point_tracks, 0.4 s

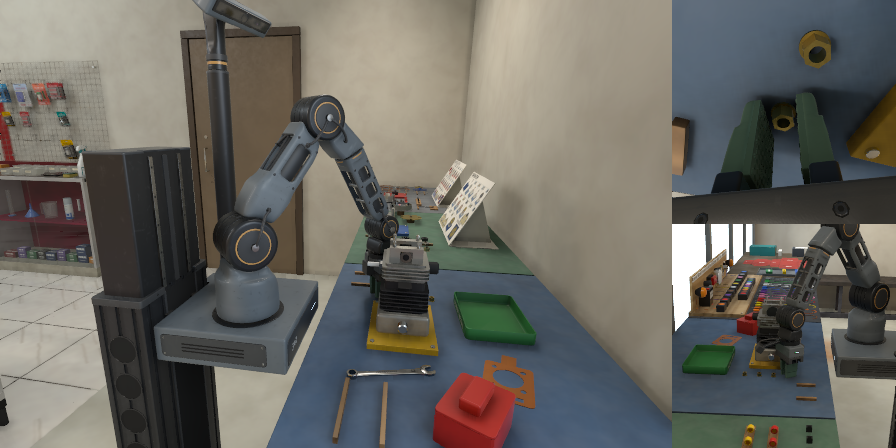R 122 188 1037, 0 97 24, 36 23 -91, 20. Base. Camera 456, 1 -97 -25
0: (379.6, 249.1, 1.008)
1: (375.0, 286.8, 1.056)
2: (381.5, 292.3, 1.019)
base: (0.000, 0.000, 0.000)

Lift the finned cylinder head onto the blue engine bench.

0: (379.9, 246.3, 1.007)
1: (374.7, 283.9, 1.056)
2: (382.2, 290.0, 1.016)
